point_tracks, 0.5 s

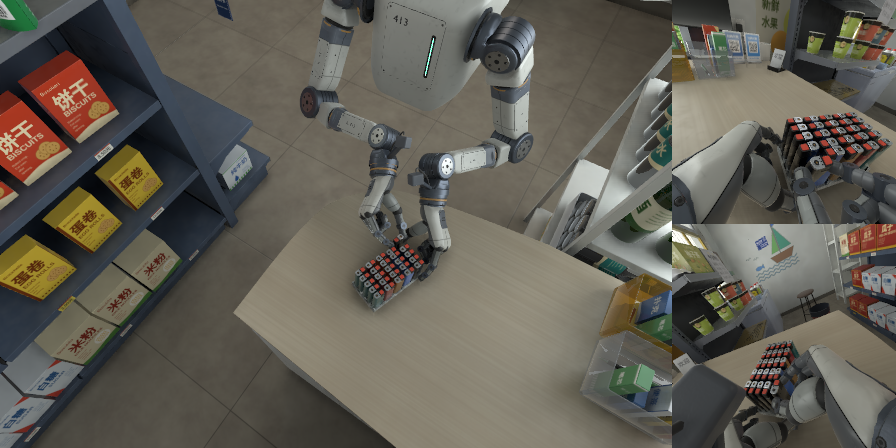R 130 31 836, 52 85 8, -82 52 -24, 9, tips 13 29 125, 15 64 125, 7 44 68, -10 41 61, -21 40 55. L 169 85 878, -54 71 45, -60 -70 39, 52, tips 15 -2 125, 15 -91 126, 6 -45 62, -10 -43 56, -22 -42 51. Camera 833, -2 -47 -88
0: (366.3, 189.7, 0.826)
1: (399.9, 233.4, 0.840)
2: (389.3, 240.7, 0.833)
3: (0.013, 0.029, 0.125)
4: (0.015, 0.064, 0.125)
5: (0.007, 0.044, 0.068)
6: (-0.010, 0.041, 0.061)
7: (-0.021, 0.040, 0.055)
10: (443.9, 223.0, 0.824)
11: (398.4, 249.0, 0.892)
12: (419.5, 272.2, 0.864)
13: (0.015, -0.002, 0.125)
14: (0.015, -0.091, 0.126)
15: (0.006, -0.045, 0.062)
16: (-0.010, -0.043, 0.056)
17: (-0.022, -0.042, 0.051)

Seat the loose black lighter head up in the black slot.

0: (366.7, 191.4, 0.829)
1: (398.2, 236.1, 0.842)
2: (391.0, 241.0, 0.838)
3: (0.014, 0.035, 0.123)
4: (0.016, 0.058, 0.124)
6: (-0.010, 0.042, 0.060)
10: (443.9, 223.1, 0.824)
11: (400.5, 251.5, 0.889)
12: (417.1, 269.7, 0.867)
13: (0.015, -0.017, 0.125)
14: (0.016, -0.075, 0.126)
15: (0.006, -0.045, 0.063)
16: (-0.011, -0.043, 0.056)
17: (-0.021, -0.041, 0.051)
